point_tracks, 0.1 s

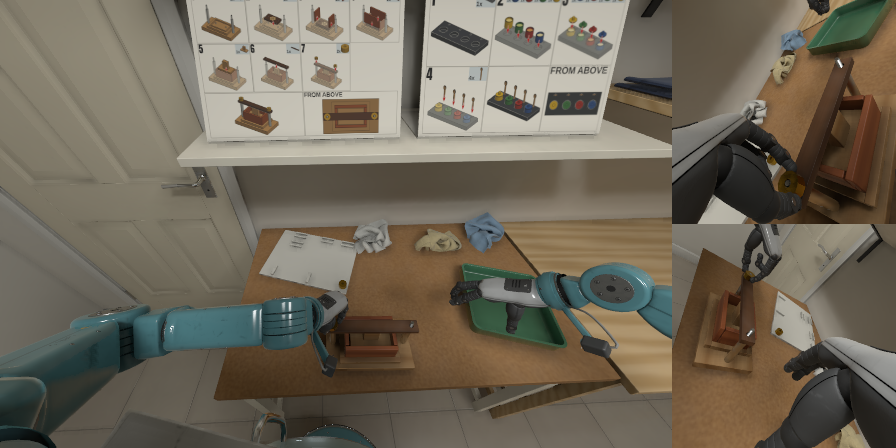R 329 202 506, 0 73 68, -81 -40 42, 96, tips 15 -12 123, 21 106 124, 4 106 125. L -6 238 536, 0 73 68, -56 57 -60, 9, tips 8 -29 124, 22 -63 125, 7 -44 70. Base. Head 11 43. Camera 686, 0 -73 -68
0: (508.5, 283.4, 0.425)
1: (509.7, 327.7, 0.482)
2: (453.7, 298.6, 0.531)
3: (0.015, -0.012, 0.123)
4: (0.021, 0.106, 0.124)
5: (0.004, 0.106, 0.125)
10: (331.7, 297.6, 0.454)
11: (328.8, 327.9, 0.527)
12: (335.8, 317.6, 0.545)
13: (0.008, -0.029, 0.124)
14: (0.022, -0.063, 0.125)
15: (0.007, -0.044, 0.070)
base: (0.000, 0.000, 0.000)
head: (0.184, 0.753)

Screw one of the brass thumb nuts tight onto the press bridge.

0: (508.4, 283.3, 0.425)
1: (509.6, 327.6, 0.482)
2: (453.7, 298.5, 0.531)
10: (331.7, 297.3, 0.454)
11: (329.9, 326.0, 0.531)
12: (334.6, 319.0, 0.543)
13: (0.007, -0.046, 0.122)
14: (0.023, -0.048, 0.121)
